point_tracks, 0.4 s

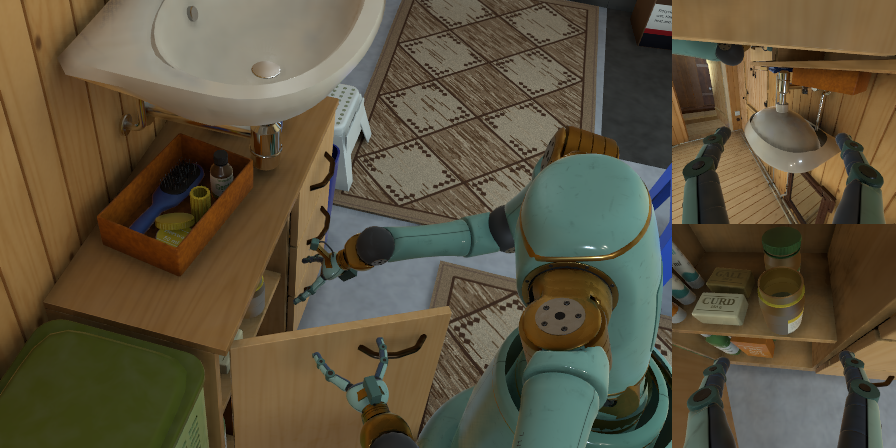R -63 103 1448, -76 38 53, 13 -71 69, 83, tips 0 -49 96, 0 49 97. L 19 178 1102, -32 -70 64, -95 18 -27, 83, tips 0 47 96, 0 -47 97. Camera 1214, 7 -69 -72
0: (351.2, 255.6, 1.384)
1: (296.5, 300.5, 1.412)
2: (305.4, 257.9, 1.483)
3: (0.000, -0.049, 0.096)
4: (0.000, 0.049, 0.097)
10: (378.8, 423.0, 1.025)
11: (313.7, 357.9, 1.088)
12: (382.6, 341.4, 1.116)
13: (0.000, 0.047, 0.096)
14: (0.000, -0.047, 0.097)

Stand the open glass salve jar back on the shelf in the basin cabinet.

0: (369.5, 252.0, 1.371)
1: (314.0, 297.5, 1.399)
2: (322.0, 254.6, 1.470)
10: (378.8, 422.9, 1.025)
11: (313.6, 357.9, 1.088)
12: (382.6, 341.3, 1.116)
13: (0.000, 0.047, 0.097)
14: (0.000, -0.046, 0.097)
